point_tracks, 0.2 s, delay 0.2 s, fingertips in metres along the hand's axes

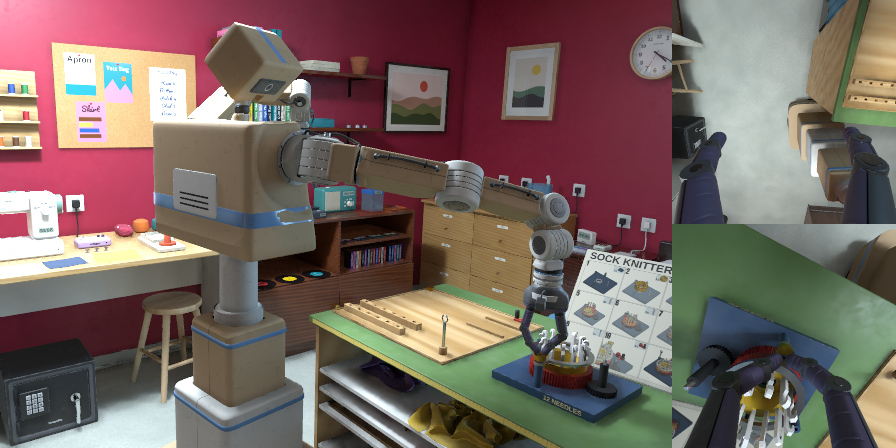R 453 274 1222, -2 98 19, -85 -12 51, 2, tips 0 -10 146, 0 9 146. L -125 -144 1892, -3 98 19, 71 15 -69, 126, tips 0 75 146, 0 -74 147. Base. Camera 1380, 2 -98 -19
0: (545.2, 295.1, 1.199)
1: (545.2, 348.2, 1.216)
2: (534.9, 345.9, 1.228)
3 thumb: (0.000, -0.010, 0.146)
4 index: (0.000, 0.009, 0.146)
10: (299.1, 145.4, 1.870)
11: (313.1, 183.0, 1.842)
12: (284.8, 178.7, 1.943)
13 thumb: (0.000, 0.075, 0.146)
14 index: (0.000, -0.074, 0.147)
base: (0.000, 0.000, 0.000)

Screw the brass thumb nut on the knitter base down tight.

0: (544.9, 296.4, 1.199)
1: (542.2, 351.0, 1.209)
2: (537.1, 345.8, 1.236)
3 thumb: (0.000, -0.013, 0.147)
4 index: (0.000, 0.012, 0.147)
10: (299.1, 145.3, 1.870)
11: (313.0, 182.9, 1.842)
12: (284.8, 178.6, 1.942)
